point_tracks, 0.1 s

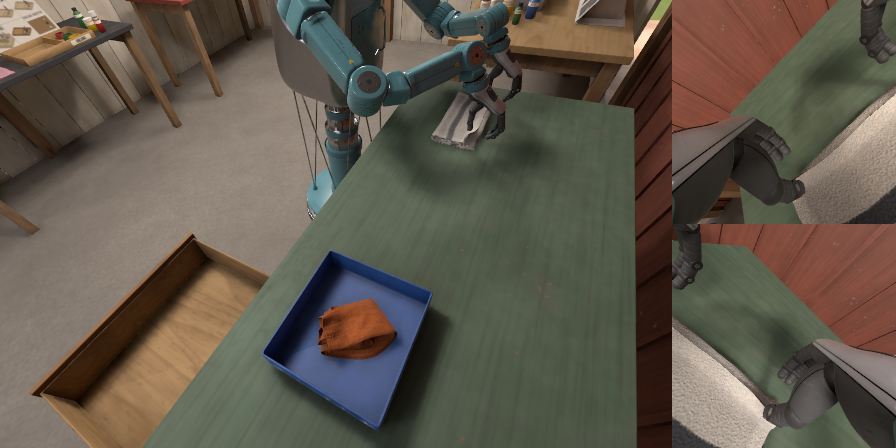R 432 -282 922, -1 57 82, 86 43 -29, 41, tips 15 19 124, 21 75 125, 4 75 125. L 540 -434 1031, -2 57 82, -86 -43 28, 41, tips 15 -19 124, 21 -75 125, 4 -75 125. Base. Camera 1437, -10 -63 -77
0: (496.8, 92.0, 0.824)
1: (469.2, 125.5, 0.931)
2: (489.6, 132.4, 0.913)
3: (0.015, 0.019, 0.124)
4: (0.021, 0.075, 0.125)
5: (0.004, 0.075, 0.125)
10: (513.8, 57.2, 0.933)
11: (487.1, 90.7, 1.040)
12: (505.5, 96.4, 1.023)
13: (0.015, -0.019, 0.124)
14: (0.021, -0.075, 0.125)
15: (0.004, -0.075, 0.125)
base: (0.000, 0.000, 0.000)

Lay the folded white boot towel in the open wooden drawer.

0: (496.6, 90.2, 0.823)
1: (468.3, 123.5, 0.931)
2: (488.8, 130.8, 0.913)
3: (0.015, 0.018, 0.124)
5: (0.004, 0.076, 0.125)
10: (513.1, 55.9, 0.928)
11: (485.9, 89.6, 1.035)
12: (504.6, 95.5, 1.018)
13: (0.015, -0.018, 0.124)
15: (0.004, -0.076, 0.125)
